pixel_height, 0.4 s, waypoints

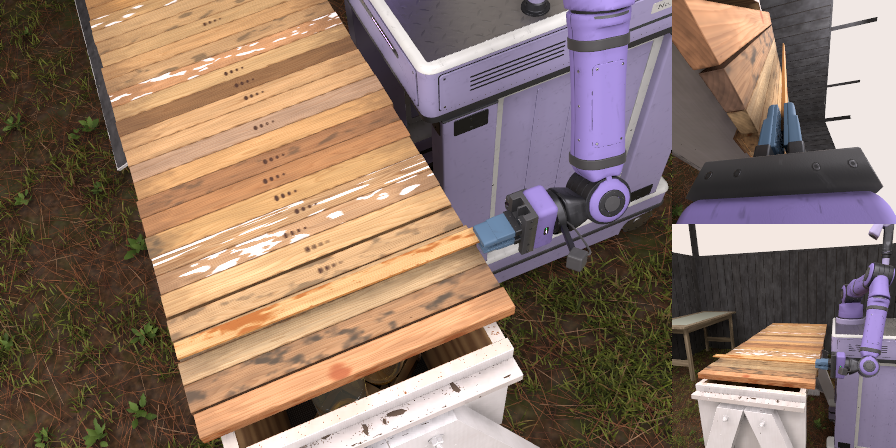R 100 921 590, -94 0 -34, 0 -100 0, 5. Camera 1281, -11 82 56, 99 14 0

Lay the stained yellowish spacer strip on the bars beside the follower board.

R458182359501504501495
